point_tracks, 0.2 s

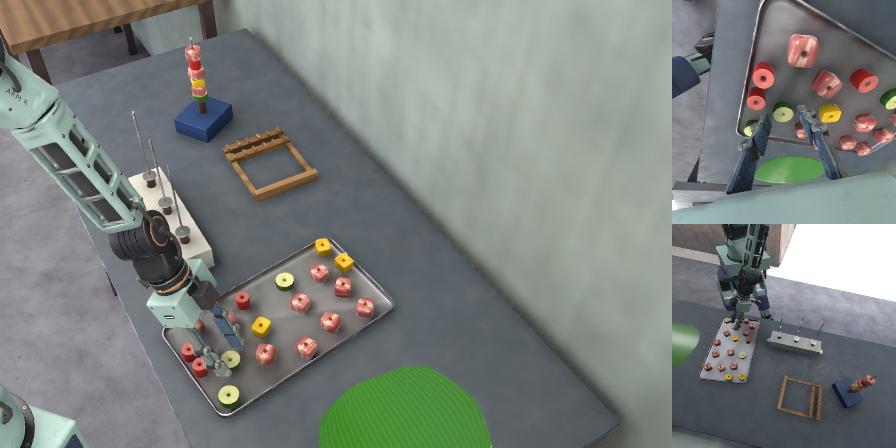R -186 218 1169, 35 72 60, 28 -69 66, 48. Base. Camera 1042, 1 -68 -73
0: (191.7, 305.5, 1.097)
1: (217.7, 367.8, 1.146)
2: (233.2, 335.1, 1.191)
base: (0.000, 0.000, 0.000)

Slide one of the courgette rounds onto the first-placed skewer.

0: (192.3, 307.9, 1.101)
1: (218.1, 369.7, 1.151)
2: (233.5, 337.0, 1.196)
